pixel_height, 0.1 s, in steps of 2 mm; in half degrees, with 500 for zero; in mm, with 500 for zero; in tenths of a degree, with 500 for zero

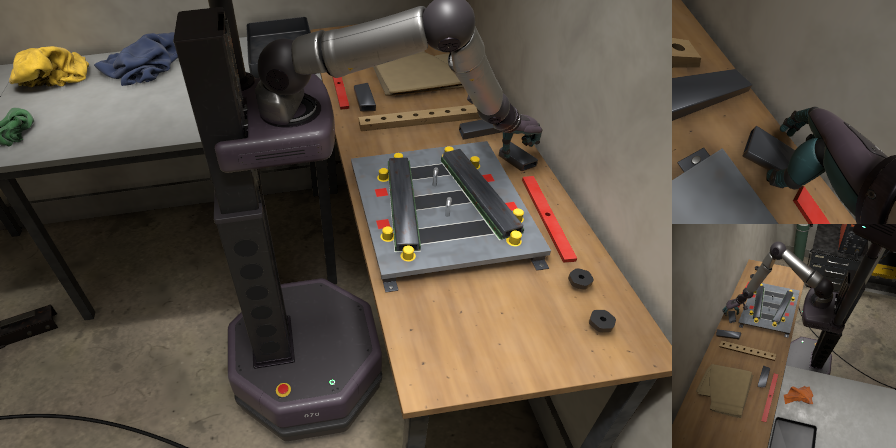R 451 917 1218, 12 99 7, 84 -14 52, 65, tips 15 7 124, 24 87 126, 6 87 125, -10 41 66, -21 39 59. Base. Camera 1804, -4 70 72, 100 6 0

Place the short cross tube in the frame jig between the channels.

R516152433500499500501t500499500i500501500m500500500r500500500l500500499 B500500500
